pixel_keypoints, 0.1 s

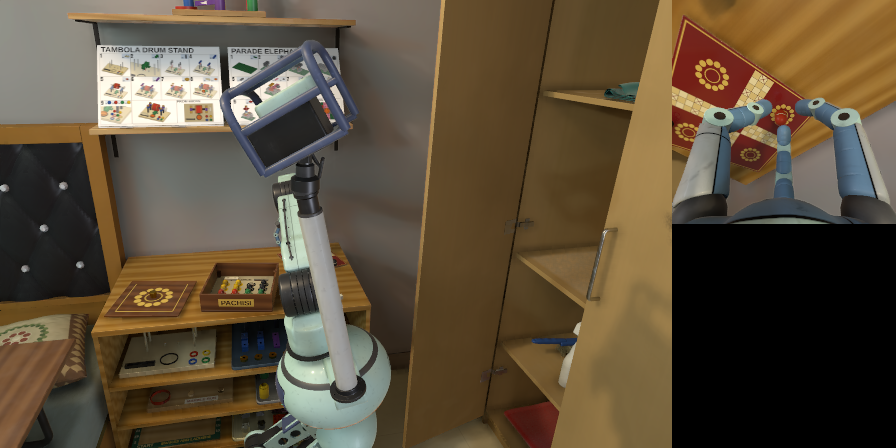R -203 85 1923, -12 93 35, -56 -36 75, 31, tips 0 -24 146, 20 12 147, -20 12 147. Base. Camera 858, 1 -93 -36

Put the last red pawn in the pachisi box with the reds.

R457490517457532519452526513t500500500i500500500m500500500 B500500500
